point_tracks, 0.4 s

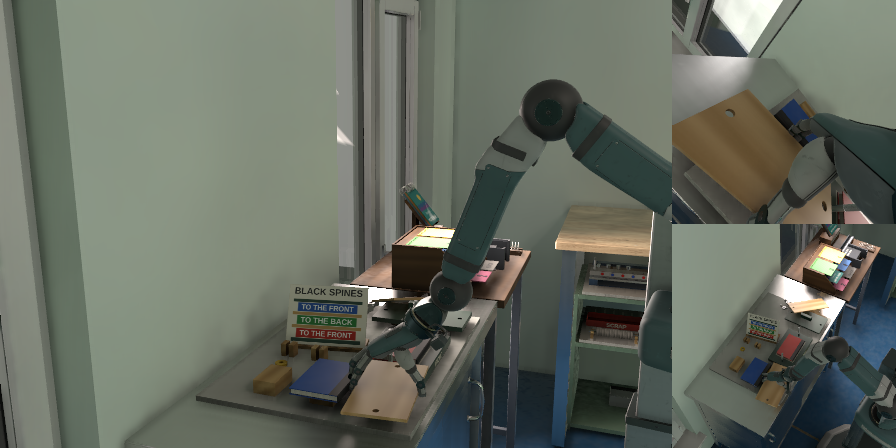R 97 313 1354, 2 95 30, -96 -6 27, 96, tips 15 -19 119, 21 112 121, 4 111 122. Base. Camera 667, -2 -97 -22
0: (386.1, 330.3, 1.317)
1: (416.3, 391.5, 1.338)
2: (356.4, 383.9, 1.369)
3: (0.015, -0.019, 0.119)
4: (0.021, 0.112, 0.121)
5: (0.004, 0.111, 0.122)
base: (0.000, 0.000, 0.000)

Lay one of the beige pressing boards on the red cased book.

0: (385.9, 326.7, 1.316)
1: (416.1, 388.0, 1.336)
2: (356.1, 380.5, 1.367)
3: (0.015, -0.003, 0.123)
4: (0.021, 0.098, 0.126)
5: (0.004, 0.104, 0.124)
